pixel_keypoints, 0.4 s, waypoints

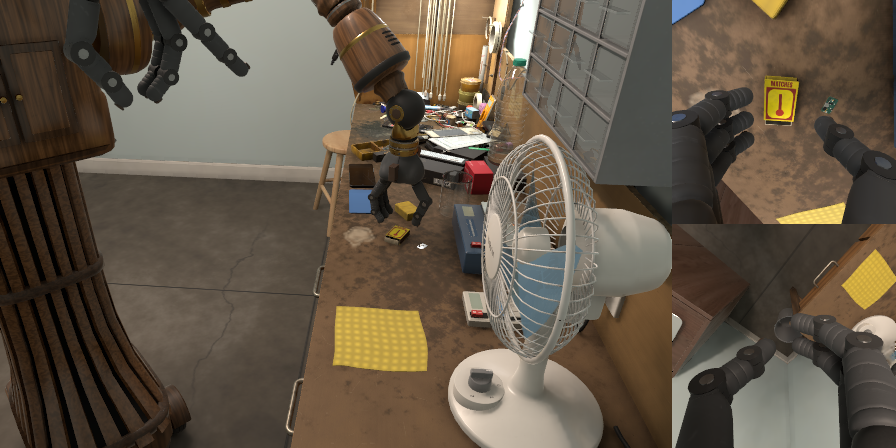R -191 -132 507, -1 87 49, 77 -31 56, 14, tips 0 -17 145, 23 15 146, 0 15 146, -23 101 131. L 139 -19 1135, 1 88 48, 86 23 -45, 55, tips 0 37 145, 23 -35 147, 0 -35 147, -23 -35 147. Camera 596, 1 -87 -49

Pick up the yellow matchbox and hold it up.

R279114500286301500320292500t500500500i500500500m500500500r500502498 L561435521577516517543504520t500500500i500500500m500500500r500500500
